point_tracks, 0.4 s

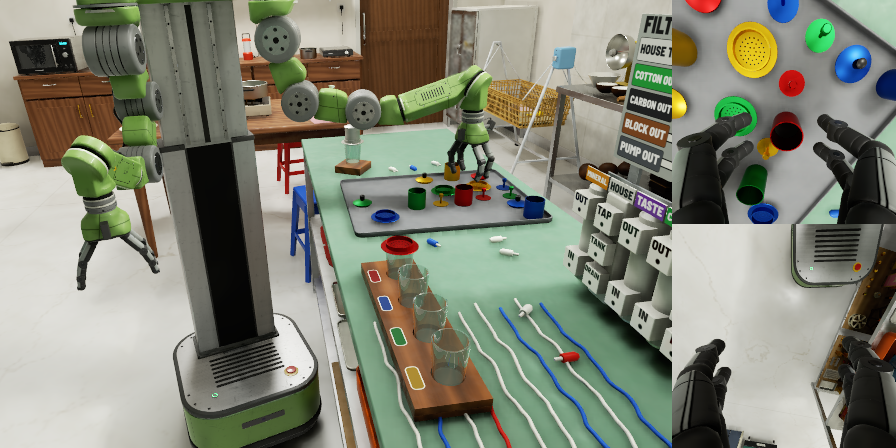R -468 104 1057, 4 91 42, 92 -20 34, 126, tips 18 -74 147, 18 74 147, -18 74 147, -18 -74 147. L 391 -153 1431, 7 90 44, 54 34 -77, 72, tips 19 45 146, 18 -44 146, -18 -44 146, -18 44 147. Base. Camera 579, -4 -91 -42
0: (104.4, 220.6, 1.006)
1: (80.6, 279.2, 1.032)
2: (153.1, 263.3, 1.082)
3: (0.018, -0.074, 0.147)
4: (0.018, 0.074, 0.147)
5: (-0.018, 0.074, 0.147)
6: (-0.018, -0.074, 0.147)
10: (470.9, 130.3, 1.379)
11: (481.0, 174.6, 1.396)
12: (457.2, 166.6, 1.467)
13: (0.019, 0.045, 0.146)
14: (0.018, -0.044, 0.146)
15: (-0.018, -0.044, 0.146)
16: (-0.018, 0.044, 0.147)
base: (0.000, 0.000, 0.000)

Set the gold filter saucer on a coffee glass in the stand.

0: (104.5, 220.6, 1.006)
1: (80.7, 279.2, 1.032)
2: (153.2, 263.3, 1.082)
10: (478.8, 131.4, 1.460)
11: (490.2, 172.3, 1.483)
12: (464.0, 166.1, 1.545)
15: (-0.018, -0.044, 0.147)
